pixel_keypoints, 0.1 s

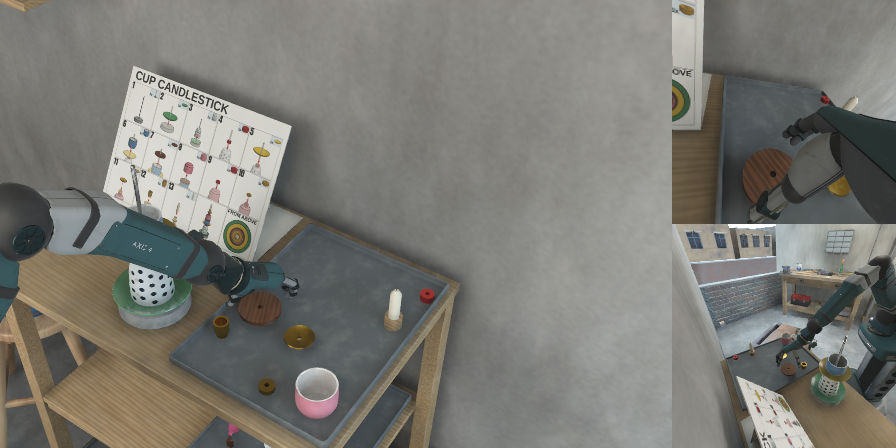R -144 134 1496, -14 52 84, 94 -19 28, 94, tips 15 -7 124, 21 102 126, 4 101 126. Base. Camera 1121, 3 -77 -64

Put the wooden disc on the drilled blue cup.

R427572508394626508452606508t500500500m500500500
